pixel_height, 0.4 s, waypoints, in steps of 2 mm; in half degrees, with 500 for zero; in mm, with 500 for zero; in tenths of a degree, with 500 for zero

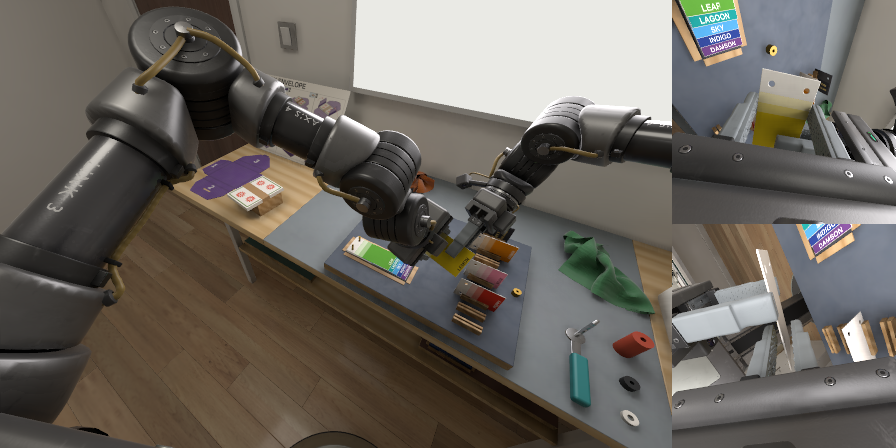R 236 391 330, -58 70 -43, 56 72 42, 18. L 201 392 355, 56 72 42, 58 -70 42, 57. Base. Camera 1351, 0 69 72, 100 0 0

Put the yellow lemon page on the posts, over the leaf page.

R477233490510495491500 L421240474490494508496 B500500500
